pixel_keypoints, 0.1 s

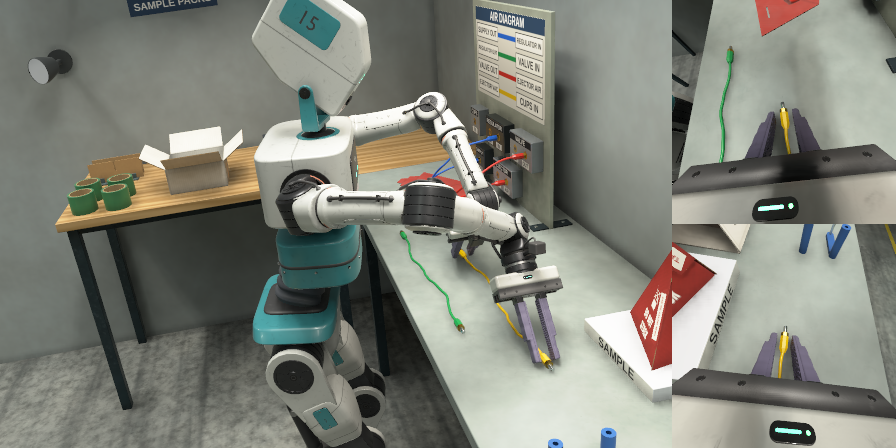R 406 254 1263, 18 94 -29, -98 17 -8, 26. L 332 71 1709, -1 46 89, 98 -17 10, 31. Base. Camera 795, -12 -91 -39

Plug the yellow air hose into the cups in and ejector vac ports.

R690604500712692499701695501 L633508500628537499621539501
